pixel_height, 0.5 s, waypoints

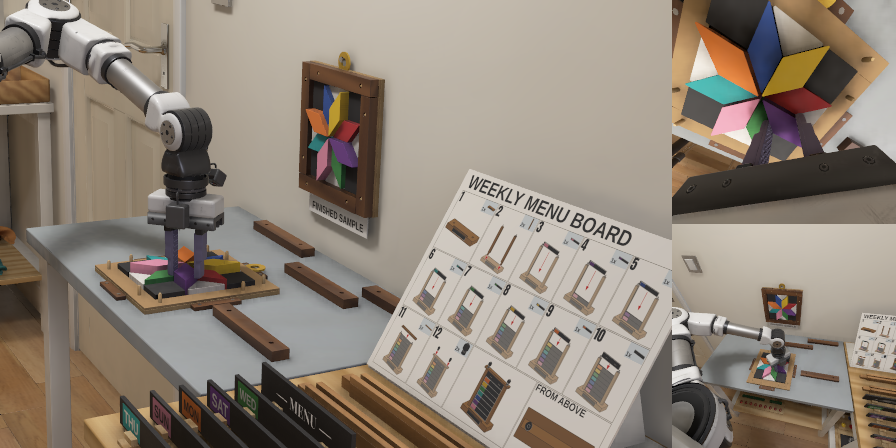R -216 558 1688, 0 100 0, 97 0 -26, 33. Base. Camera 598, 1 27 96, 100 -4 0

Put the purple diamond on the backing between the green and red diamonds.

R185268039500500500515 B500500500
